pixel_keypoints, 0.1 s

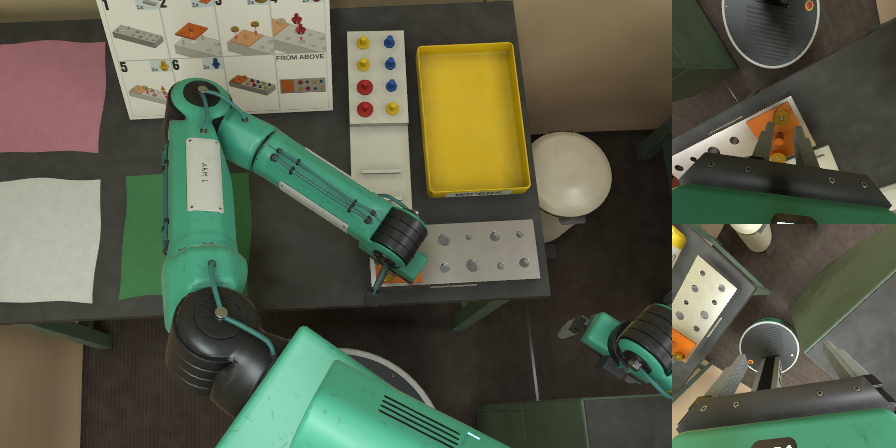R 411 203 1113, 0 26 97, 82 55 -15, 110. L 95 74 1293, 0 26 97, -82 -55 14, 28. Base. Camera 2221, 0 -26 -97

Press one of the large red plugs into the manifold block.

R790681500724656500796727500 L554524501538538501562556502 B500500500
